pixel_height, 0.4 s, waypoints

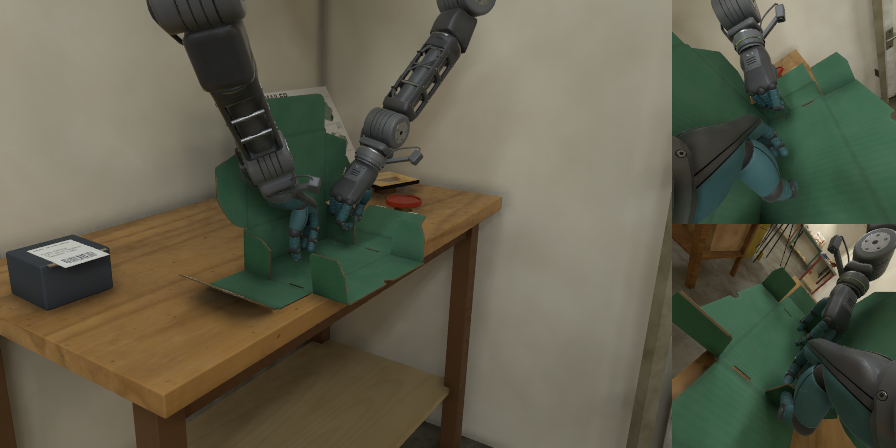R 30 385 1200, -12 98 18, -61 7 -79, 0, tips 13 37 107, 20 51 106, 7 46 59, -10 43 56. L -59 385 1074, -1 100 3, -35 3 -94, 42, tips 16 -24 124, 20 -77 126, 4 -86 125, -12 -87 122. Base. Camera 419, 0 30 96, 100 -1 0

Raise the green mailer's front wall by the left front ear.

R347231029500500500500t507524485i503487490m500500503r500500500 L306237068514505504495t499503501i501505500m500511501r500513500 B500500500
